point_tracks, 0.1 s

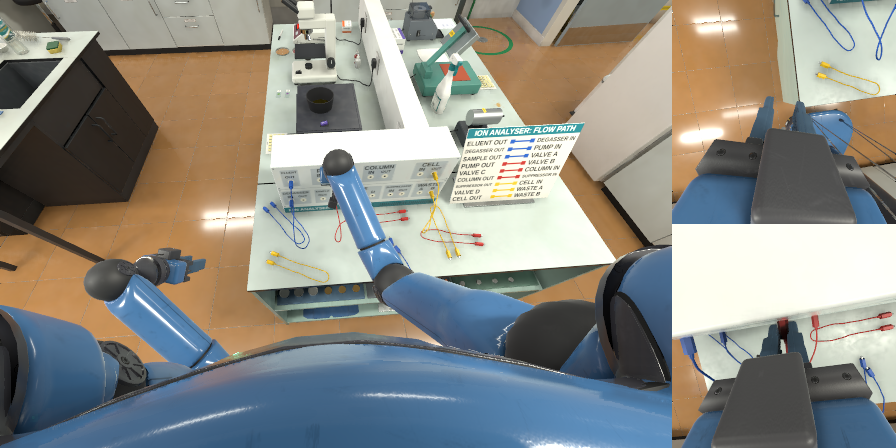R -3 -142 850, -4 3 100, 100 -6 4, 14. L -385 105 682, 11 2 99, 98 19 -11, 30. Base. Camera 1670, 0 -50 -87
0: (335.5, 173.0, 0.730)
1: (329.1, 181.3, 0.849)
2: (339.3, 180.7, 0.850)
10: (157.3, 269.1, 0.563)
11: (201.5, 263.7, 0.680)
12: (184.8, 259.9, 0.685)
base: (0.000, 0.000, 0.000)

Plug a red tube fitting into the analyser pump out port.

0: (335.5, 173.1, 0.728)
1: (327.0, 181.7, 0.847)
2: (341.3, 180.9, 0.849)
10: (157.2, 269.4, 0.562)
11: (201.5, 263.8, 0.679)
12: (184.7, 260.1, 0.684)
